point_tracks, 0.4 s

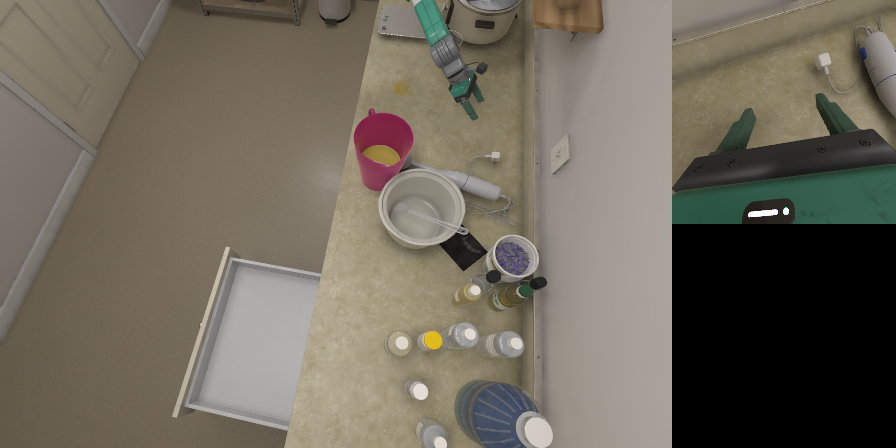R 478 -396 1201, 63 61 48, -41 79 -47, 85. Base. Camera 2014, -4 -36 -93
0: (459.5, 77.8, 1.144)
1: (479.2, 96.9, 1.226)
2: (472.4, 116.3, 1.177)
base: (0.000, 0.000, 0.000)

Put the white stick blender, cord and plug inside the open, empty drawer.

0: (460.0, 79.3, 1.149)
1: (479.8, 98.2, 1.230)
2: (473.1, 117.5, 1.181)
